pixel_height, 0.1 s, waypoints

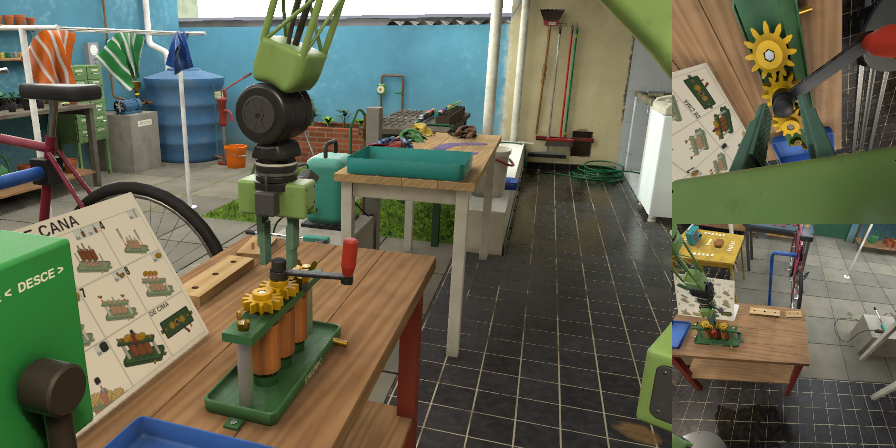R -90 334 877, 0 100 0, 94 0 -35, 35. Base. Camera 524, 0 29 96, 100 0 0

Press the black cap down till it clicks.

R278264190500500500500 B500499500
